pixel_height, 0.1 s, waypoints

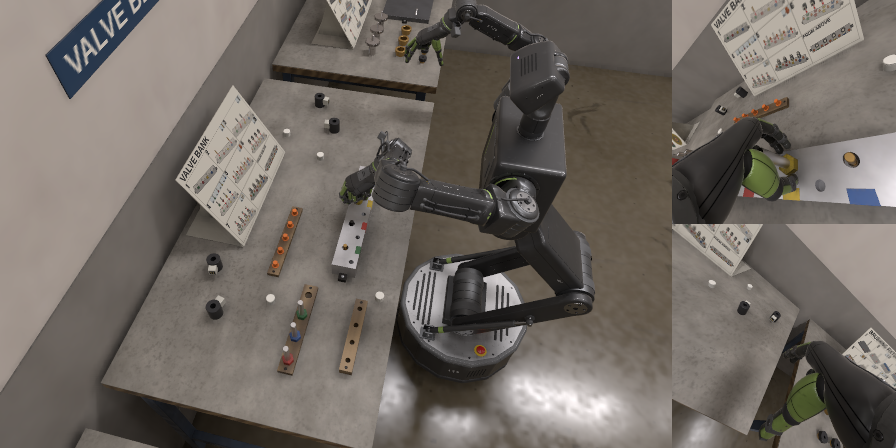R 303 994 1476, 1 100 0, -97 1 24, 96, tips 15 -12 123, 23 106 124, 6 106 125, -10 40 66, -21 39 60. L 59 1144 976, -1 100 1, 99 1 16, 37, tips 14 -21 124, 24 -73 125, 7 -73 125, -10 -40 66, -21 -39 59. Base. Camera 1212, 0 80 61, 100 1 0

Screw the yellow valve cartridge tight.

R423060218500500501500t500500500i499500500m499500500r500500500l500500500 L357197067500421499501t500500500i499499500m500500500r500500499l500500499 B500500500
